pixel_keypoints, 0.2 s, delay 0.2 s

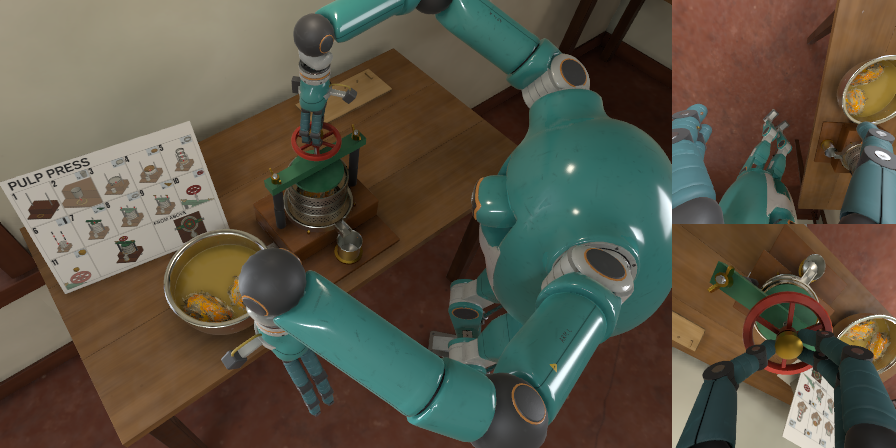R -42 -200 1065, -1 56 83, -23 80 -55, 21, tips 0 -16 145, 12 23 146, -12 21 146. L -73 193 727, -2 56 83, -61 -66 43, 126, tips 0 88 137, 12 -87 139, -12 -87 139. Base. Camera 1104, 2 -56 -83

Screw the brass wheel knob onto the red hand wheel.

R479295498486359491475363506t500512495i500490497m500492498 L444646500t500499501i500501500m500501500 B500500500
